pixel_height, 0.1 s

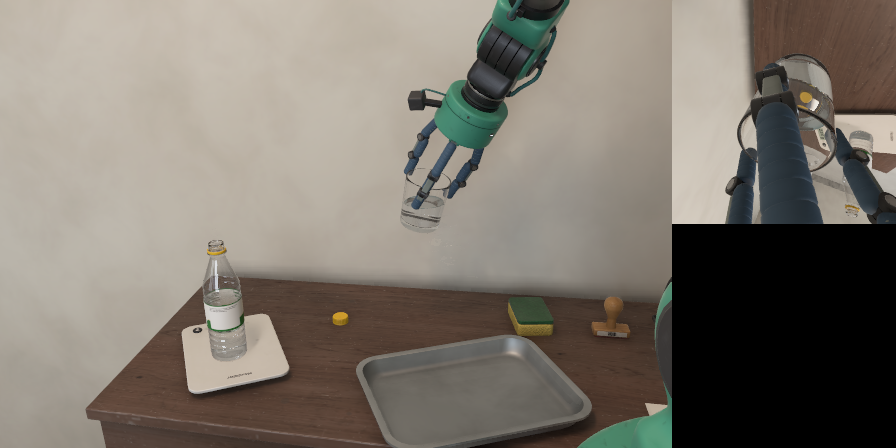R 143 334 1037, -36 83 42, 52 55 -66, 81. Camera 614, -2 36 93, 100 5 0

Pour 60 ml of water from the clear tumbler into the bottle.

R409164323507484505479
